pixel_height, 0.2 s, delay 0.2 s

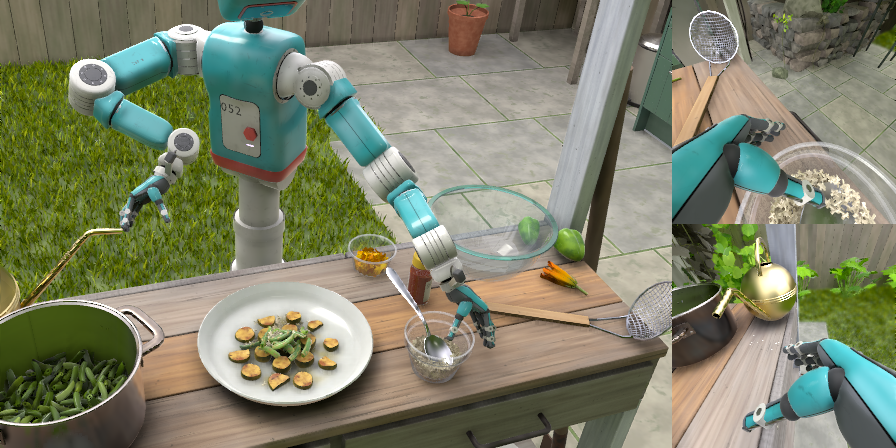R -295 794 1123, 19 56 -80, -98 17 -11, 63, tips 10 -8 81, 14 69 82, 3 69 83, -8 70 80, -18 67 68. L 276 856 922, -9 69 -72, -95 -28 -15, 63, tips 10 8 81, 14 -68 83, 2 -70 83, -9 -70 80, -18 -69 68. Camera 919, 3 57 82, 100 -6 0

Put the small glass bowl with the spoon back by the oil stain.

R145221126t500500500i500500500m500500500r500500500l500500500 L472328088t500500500i501498500m500500500r500500500l500500500
